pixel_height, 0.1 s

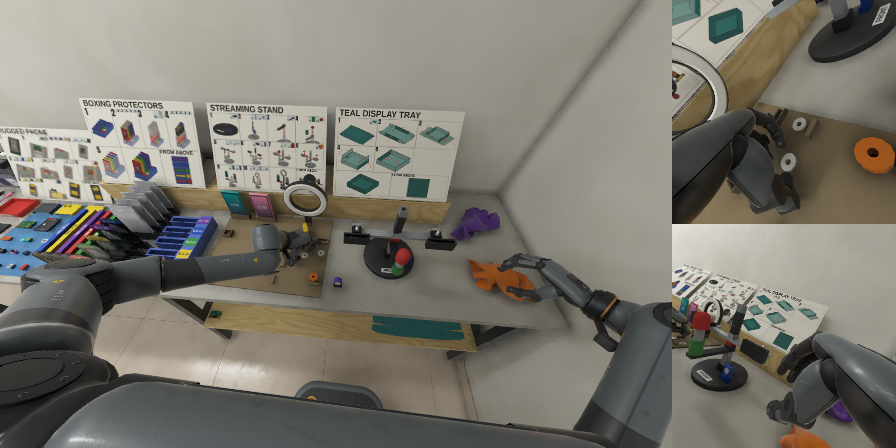R 441 525 259, -46 81 37, -19 -49 85, 36, tips 17 20 124, 26 73 125, 6 73 125, -15 73 121. L -117 692 437, 0 100 0, -61 0 -79, 19, tips 17 -22 107, 26 -71 108, 6 -44 75, -13 -40 67. Head 6 50. Camera 707, 0 77 64, 100 0 0

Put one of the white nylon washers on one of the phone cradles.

R509278182500500500501t500500500i500500500m500500500r500500500 L303254009500500500500t500500500i500501500m500499499r500500499
